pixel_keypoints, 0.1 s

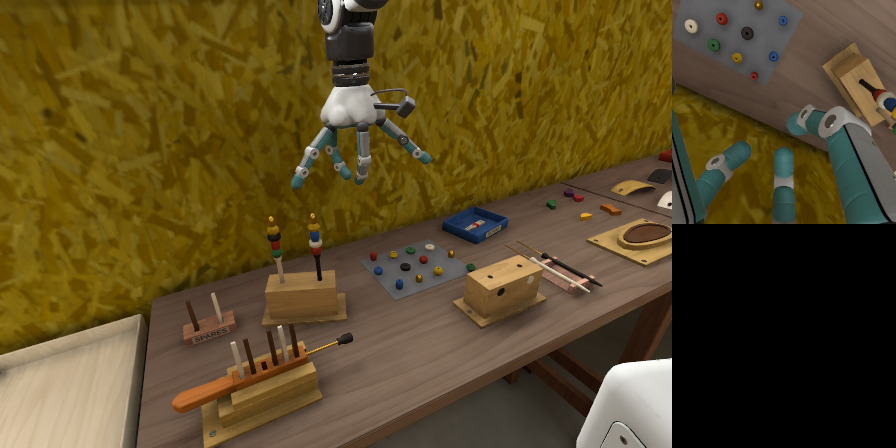R 35 -91 598, 7 88 47, -100 5 6, 157, tips 0 -124 124, 17 -6 147, 69 95 129, -11 15 147, -37 -12 146. Base. Camera 424, -7 -88 -46

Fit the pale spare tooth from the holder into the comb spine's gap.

R486315451545421451440428459t500500500i499500500m500500500r500500500l500500500 B500500500
